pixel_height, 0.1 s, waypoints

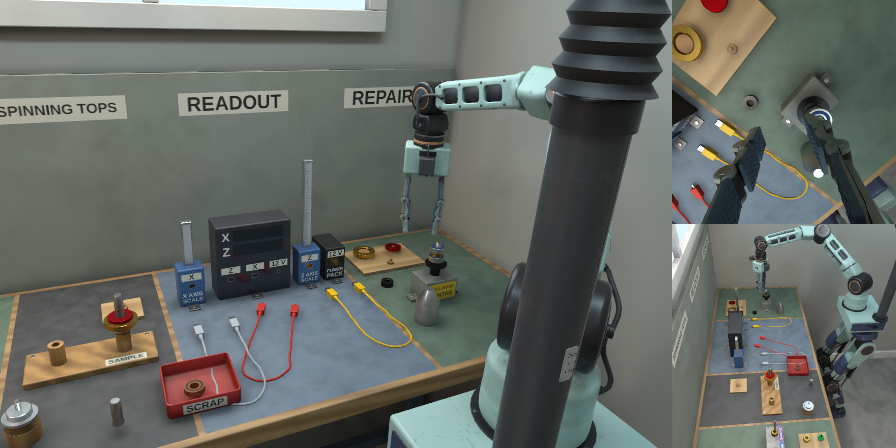R 205 449 1114, 0 100 0, 99 0 -16, 48. Base. Camera 621, 1 38 93, 100 -3 0

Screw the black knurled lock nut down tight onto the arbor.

R405230148500452500504 B500499500
